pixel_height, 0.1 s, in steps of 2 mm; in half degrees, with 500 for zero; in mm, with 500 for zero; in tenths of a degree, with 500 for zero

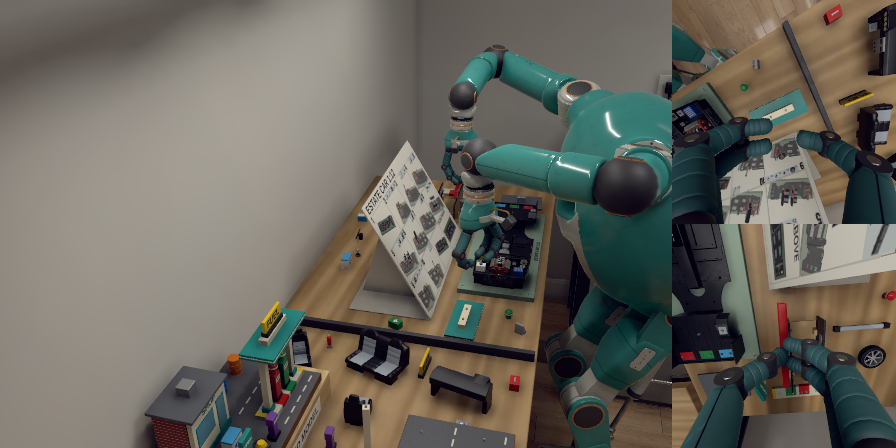R 299 751 1708, -1 100 1, -94 -1 34, 0, tips 0 -4 143, 12 7 146, -12 7 145. L 249 716 1191, 1 100 0, -76 1 -65, 23, tips 0 21 129, 12 -19 131, -12 -19 131. Base. Camera 1688, -3 46 89, 100 6 0

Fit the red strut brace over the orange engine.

R469185469499465499500t500515491i500489494m500489494 L476262486i500500500m500500500 B500500500
